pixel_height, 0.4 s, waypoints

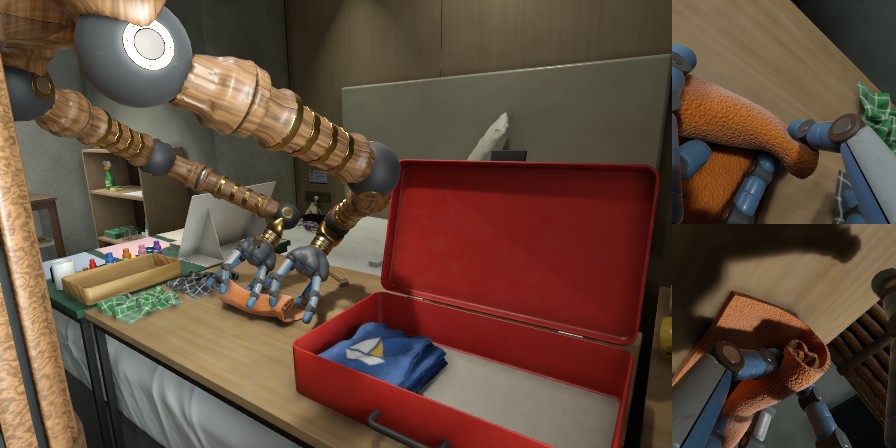R -165 457 1047, -57 65 -51, -48 -76 -44, 13, tips 0 -13 177, 115 0 177, 0 20 180, -116 0 177. L -322 456 1144, -56 65 -52, -48 -76 -43, 10, tips 0 19 179, 116 0 177, 1 -11 175, -116 0 177. Base. Camera 502, -1 23 97, 100 4 0

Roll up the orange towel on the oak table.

R280304042490500510487t500505497i501500500m500486492r500500500 L229291044491500511490t500492496i500500501m499506497r500500500 B500500500
